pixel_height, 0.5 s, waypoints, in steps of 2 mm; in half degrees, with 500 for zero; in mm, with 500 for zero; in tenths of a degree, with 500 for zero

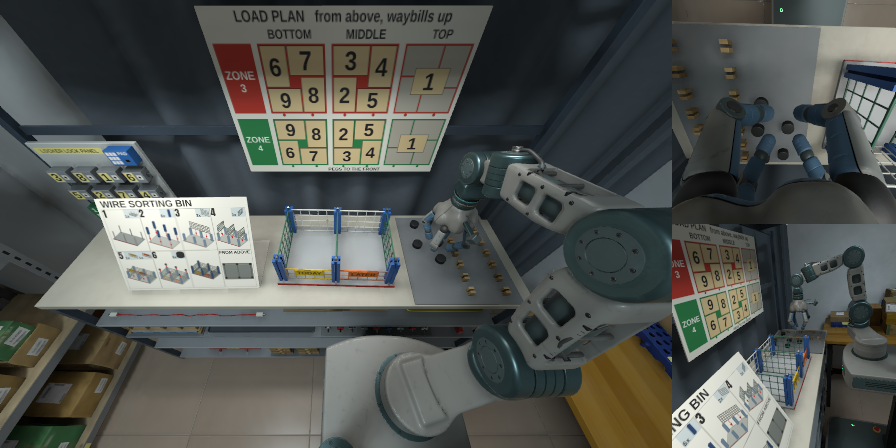R 313 548 402, -1 100 0, -72 0 69, 42, tips 0 -31 157, 30 0 158, 0 31 157, -30 0 157. Base. Camera 1552, 0 76 65, 100 0 0

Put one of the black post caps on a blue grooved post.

R448245477501499499499t500500500i500500500m500500500r500500500 B500500500
